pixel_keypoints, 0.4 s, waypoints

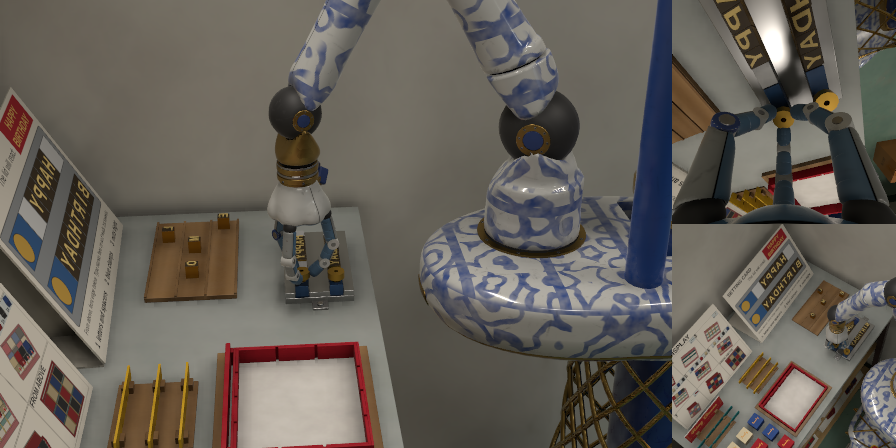R -52 67 1625, 2 89 46, 65 34 -68, 20, tips 0 -18 147, 16 8 146, -16 9 147. Base. Camera 851, -2 -89 -46

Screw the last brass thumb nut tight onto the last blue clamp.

R463457500467558498464571501t500509496i490495495m511493495 B500500500
